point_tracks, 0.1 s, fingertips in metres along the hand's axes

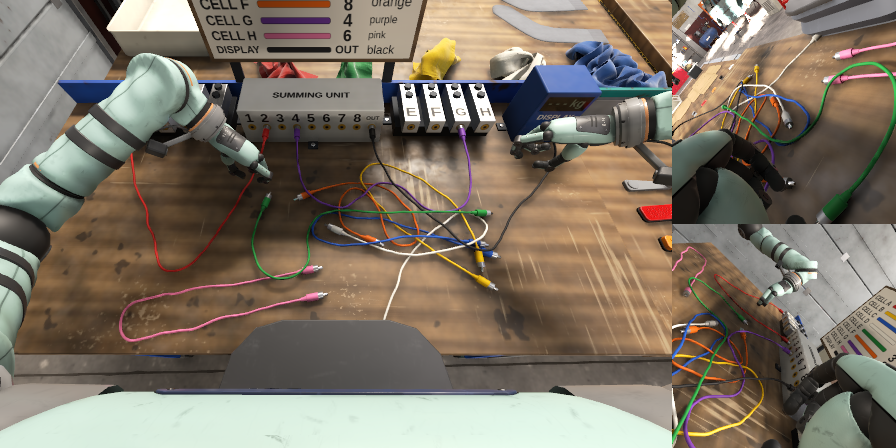R 321 -106 488, -27 36 89, -91 -39 -13, 14, tips 14 21 91, 14 58 91, 6 36 62. L -163 -86 558, 0 46 89, -96 -25 13, 13, tips 14 -21 90, 14 -58 91, 5 -36 62. Base. Head 0 57. Camera 529, 0 -46 -89
0: (600.2, 111.1, 0.381)
1: (530.9, 165.1, 0.490)
2: (514.6, 157.0, 0.486)
3 thumb: (0.014, 0.021, 0.091)
4 index: (0.014, 0.058, 0.091)
5 middle: (0.006, 0.036, 0.062)
10: (231.8, 133.5, 0.451)
11: (243.9, 176.9, 0.560)
12: (259.6, 180.8, 0.555)
13 thumb: (0.014, -0.021, 0.090)
14 index: (0.014, -0.058, 0.091)
15 middle: (0.005, -0.036, 0.062)
base: (0.000, 0.000, 0.000)
head: (0.002, 1.000)

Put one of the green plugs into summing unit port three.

0: (600.3, 111.1, 0.381)
1: (530.9, 165.1, 0.490)
2: (514.7, 157.1, 0.486)
4 index: (0.015, 0.058, 0.092)
5 middle: (0.005, 0.037, 0.062)
10: (233.4, 136.6, 0.454)
11: (245.1, 179.2, 0.563)
12: (260.6, 183.0, 0.559)
